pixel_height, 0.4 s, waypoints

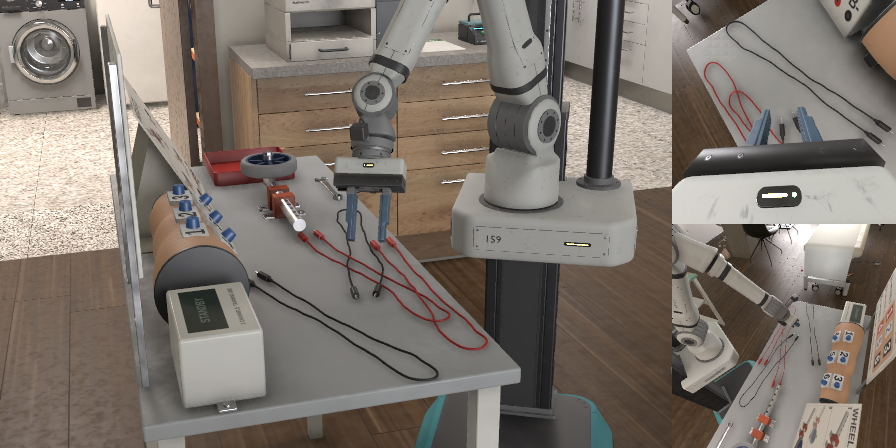R 36 509 1400, -9 86 -50, -98 1 19, 38. Base. Camera 624, -1 33 94, 100 3 0

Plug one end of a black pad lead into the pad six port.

R377257066492500502487 B500500500
